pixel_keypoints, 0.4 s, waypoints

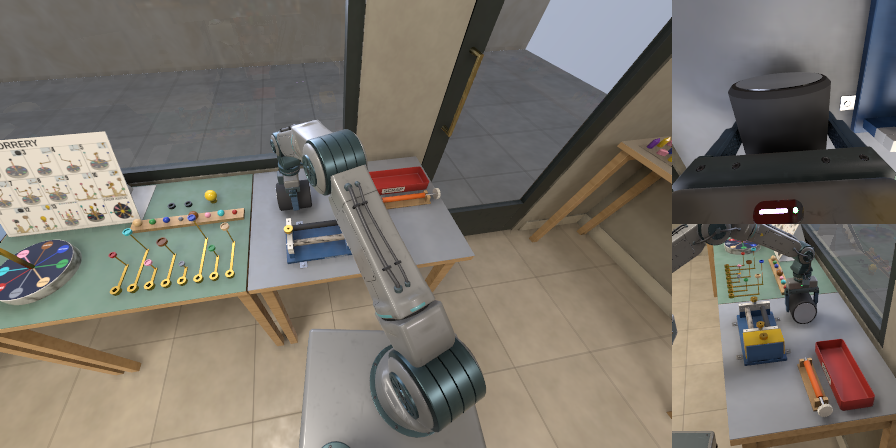R -150 -101 909, 0 62 78, 17 77 -61, 99. Base. Camera 695, 0 -62 -79

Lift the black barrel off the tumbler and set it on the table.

R454419500457439504459477497 B500500500
